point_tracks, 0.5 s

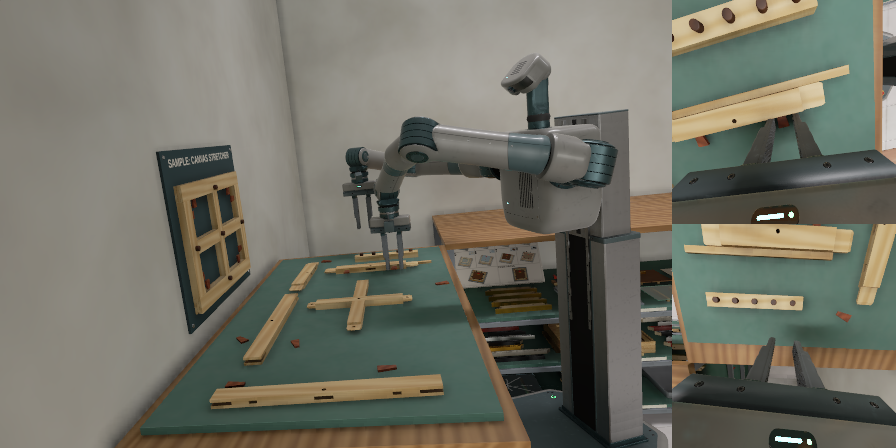R 109 5 1862, 12 98 17, -97 7 23, 33. L 195 138 1631, 12 98 17, 97 -8 -24, 33. Base. Camera 1314, -12 -98 -17
0: (360.2, 193.0, 1.841)
1: (370.5, 223.7, 1.855)
2: (356.8, 224.7, 1.868)
10: (390.0, 229.4, 1.610)
11: (401.7, 264.1, 1.624)
12: (385.9, 265.0, 1.637)
base: (0.000, 0.000, 0.000)

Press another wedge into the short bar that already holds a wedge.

0: (360.9, 193.8, 1.833)
1: (373.6, 224.6, 1.843)
2: (355.1, 225.8, 1.864)
10: (387.9, 218.8, 1.595)
11: (399.6, 253.9, 1.610)
12: (383.5, 255.0, 1.622)
base: (0.000, 0.000, 0.001)
